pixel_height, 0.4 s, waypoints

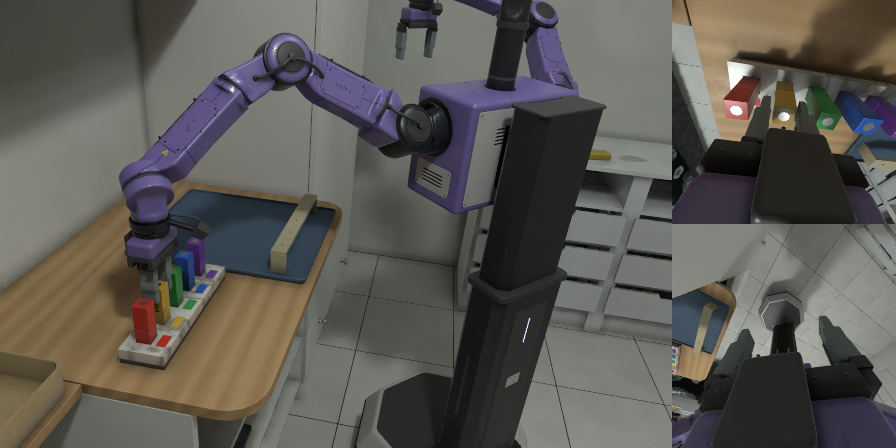R 243 285 1634, 0 100 0, 84 0 54, 94. L -292 602 859, 0 100 1, 20 -1 98, 37. Base. Camera 704, 3 46 89, 100 -6 0

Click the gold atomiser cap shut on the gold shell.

R413053418 L156282115500500499470 B500500500
